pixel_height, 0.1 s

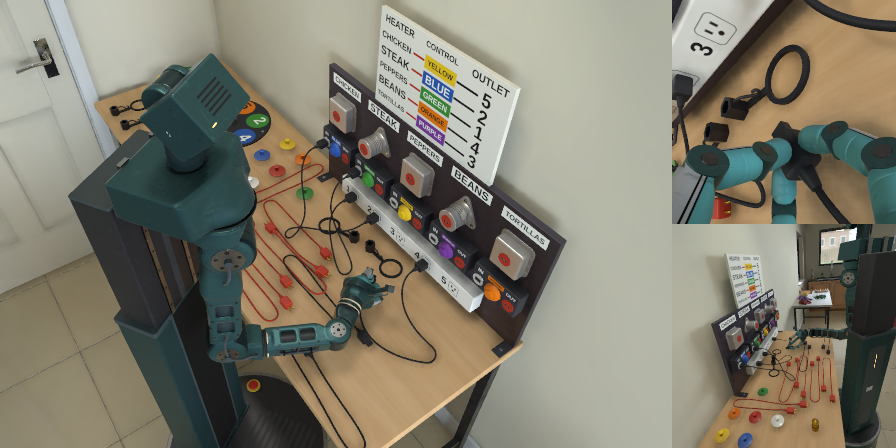R 109 1260 951, 34 54 77, -21 84 -49, 14, tips 0 -3 149, 18 10 152, -18 11 152. Base. Camera 1308, 1 73 68, 100 -1 0

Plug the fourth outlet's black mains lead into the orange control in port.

R372279060502504500486t500512492i471486481m529486481 B500500500
